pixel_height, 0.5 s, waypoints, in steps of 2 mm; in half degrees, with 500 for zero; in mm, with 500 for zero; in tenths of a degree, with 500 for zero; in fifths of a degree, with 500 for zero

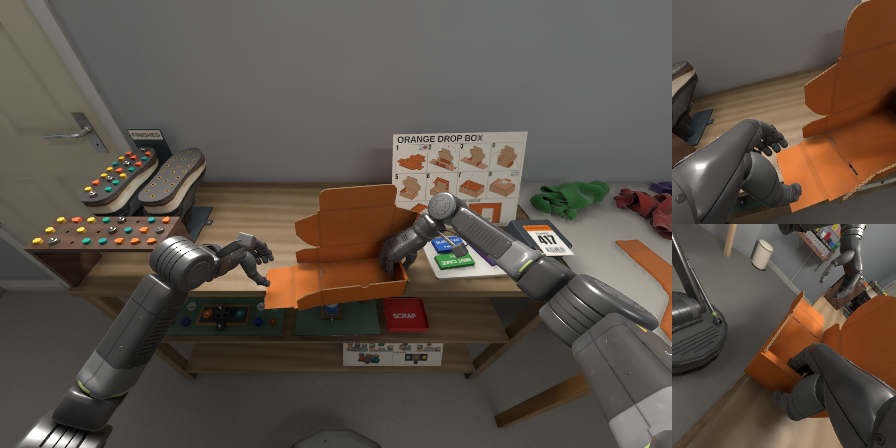R 164 586 426, 1 100 0, -98 1 -19, 4, tips 15 34 123, 21 54 125, 4 53 124, -13 53 120, -28 51 108. L -166 506 375, 42 91 5, 13 -1 -99, 56, tips 15 -11 124, 21 -82 125, 4 -82 125, -13 -83 121, -28 -85 109. Base. Head 0 42. Camera 1409, 0 69 73, 100 0 0

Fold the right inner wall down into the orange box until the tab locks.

R394271411500500500511t499493500i499508500m500507500r500508501l500507500 L266268451500500500499t500500500i500500500m500500500r500500500l500501500 B500500500
